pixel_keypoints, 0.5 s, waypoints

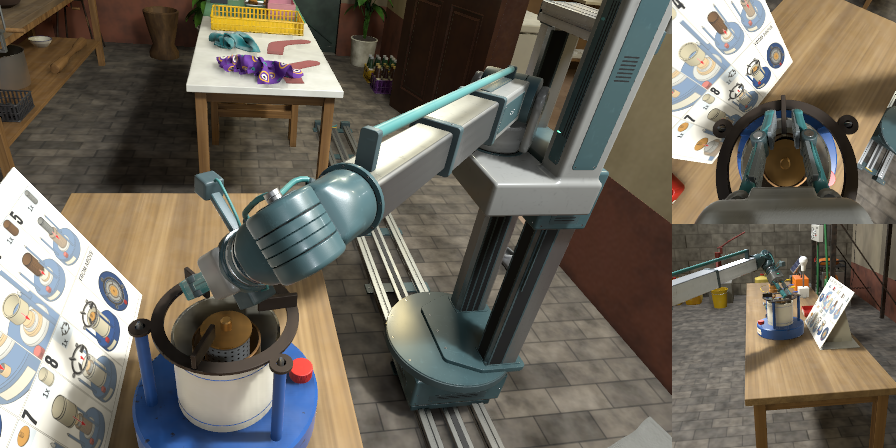R -170 75 617, -59 28 76, 68 -34 65, 20. Camera 637, 10 -83 -55

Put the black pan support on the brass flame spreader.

R420457445345523429401488476
